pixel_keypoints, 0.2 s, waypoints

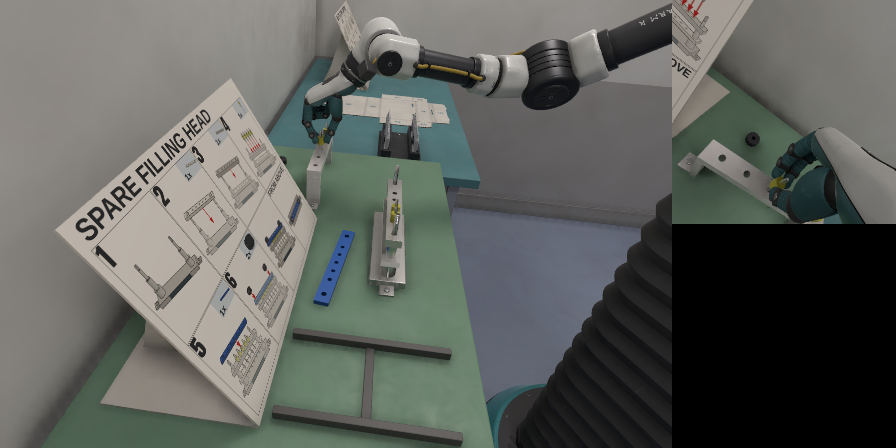R -31 -188 868, -6 81 59, -99 -12 7, 6, tips 16 36 125, 24 59 126, 6 55 126, -10 40 63, -21 39 56. Base. Camera 470, 6 -81 -59

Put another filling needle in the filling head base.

R488247465491338468481336468t500508497i499495498m500494497r500500498l501500499 B500500500
